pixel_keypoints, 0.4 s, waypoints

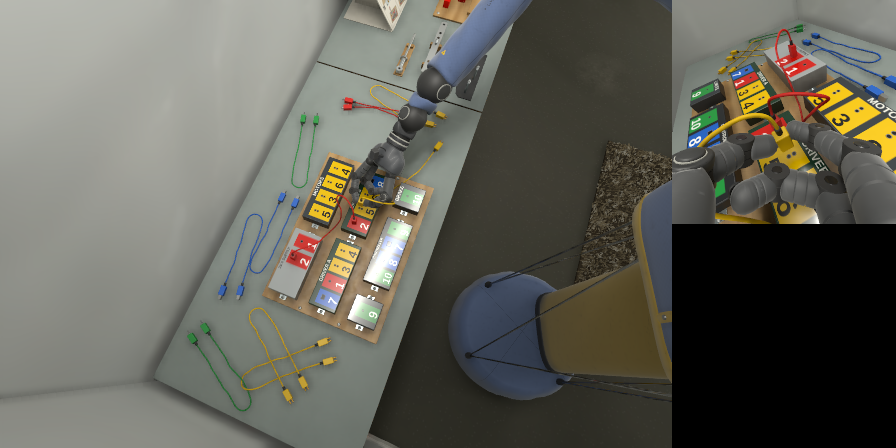R 77 -69 1143, -47 81 36, -61 -59 53, 0, tips 0 -18 166, 15 11 175, -15 -26 118. Base. Camera 2005, -5 -32 -95

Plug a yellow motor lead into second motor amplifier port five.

R546410512528467511523461511t500504498i500491496m500501500
